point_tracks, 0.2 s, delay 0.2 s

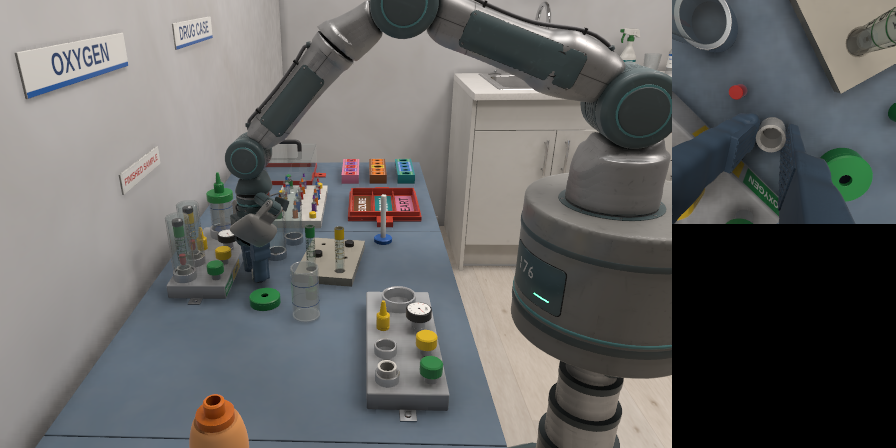R -153 101 1108, 3 92 39, 53 32 -78, 26. Base. Camera 549, -2 -92 -40
0: (254.1, 218.1, 1.060)
1: (254.6, 268.4, 1.126)
2: (264.1, 277.3, 1.090)
base: (0.000, 0.000, 0.000)

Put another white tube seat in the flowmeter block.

0: (255.8, 194.5, 1.030)
1: (256.3, 247.8, 1.095)
2: (265.6, 255.8, 1.060)
